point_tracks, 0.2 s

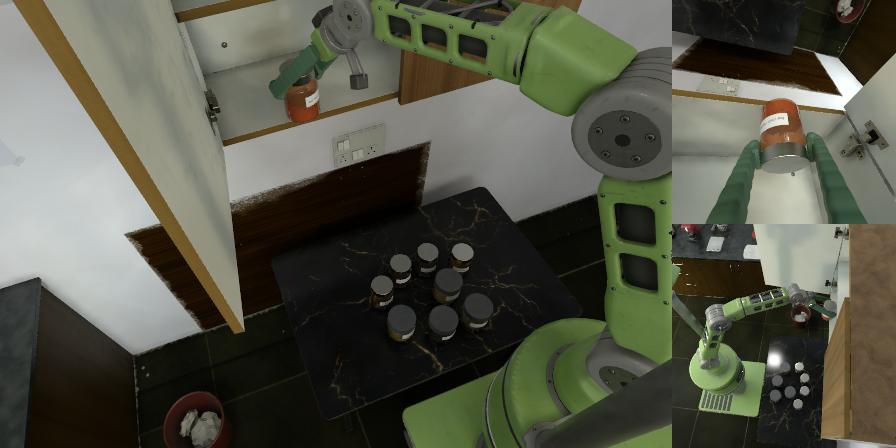R -82 -313 907, -40 2 92, -76 55 -35, 81. Camera 2066, -6 -59 -80
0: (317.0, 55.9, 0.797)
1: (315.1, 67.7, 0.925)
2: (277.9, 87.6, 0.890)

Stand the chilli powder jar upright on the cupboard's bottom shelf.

0: (305.8, 49.0, 0.814)
1: (302.8, 61.3, 0.939)
2: (270.6, 77.9, 0.909)
